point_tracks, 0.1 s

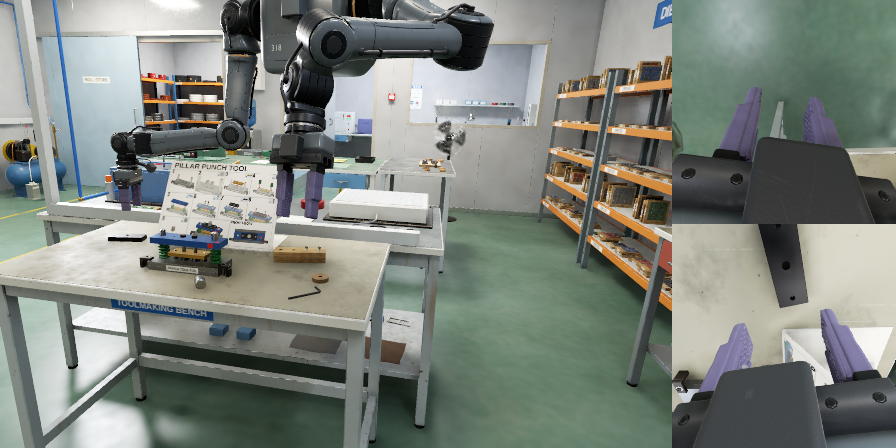R -696 -66 1456, -2 97 26, 3 -26 97, 66. L -63 -22 697, -9 100 -5, -91 -6 42, 42. Base. Camera 463, 2 -96 -26
0: (127.3, 168.4, 1.425)
1: (124.5, 206.3, 1.414)
2: (136.9, 201.0, 1.498)
10: (302.8, 137.0, 0.703)
11: (280.2, 208.6, 0.710)
12: (313.0, 210.2, 0.684)
base: (0.000, 0.000, 0.000)

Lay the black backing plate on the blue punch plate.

0: (126.9, 177.9, 1.441)
1: (124.1, 215.4, 1.430)
2: (136.0, 209.5, 1.514)
10: (303.0, 136.9, 0.703)
11: (280.4, 208.6, 0.710)
12: (313.2, 210.1, 0.684)
